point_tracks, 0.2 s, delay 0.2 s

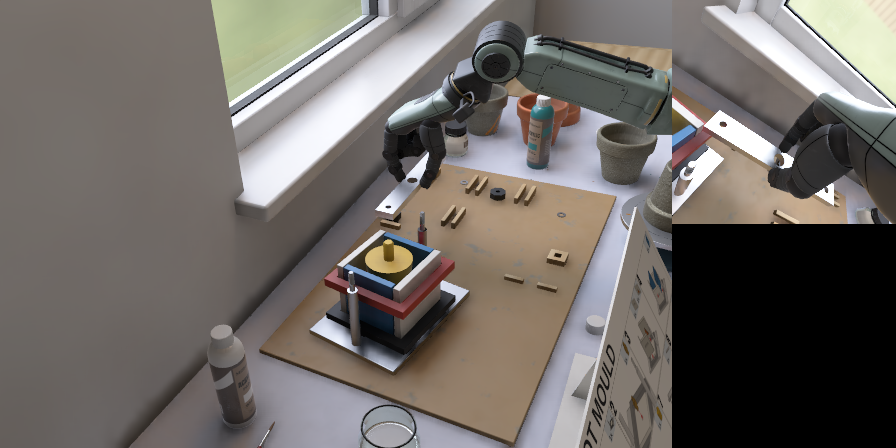R 131 -82 1144, 4 82 57, -86 -26 45, 14, tips 19 34 149, 21 79 150, 8 54 76, -13 52 67. Camera 1478, -7 -83 -55
0: (413.7, 109.9, 1.076)
1: (421.1, 176.9, 1.137)
2: (403.2, 172.3, 1.152)
3: (0.019, 0.034, 0.149)
4: (0.021, 0.079, 0.150)
5: (0.008, 0.054, 0.076)
6: (-0.013, 0.052, 0.067)

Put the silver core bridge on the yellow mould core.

0: (401.5, 118.7, 0.989)
1: (406.4, 190.1, 1.052)
2: (395.3, 186.7, 1.062)
3: (0.021, 0.053, 0.144)
4: (0.023, 0.061, 0.145)
5: (0.008, 0.053, 0.076)
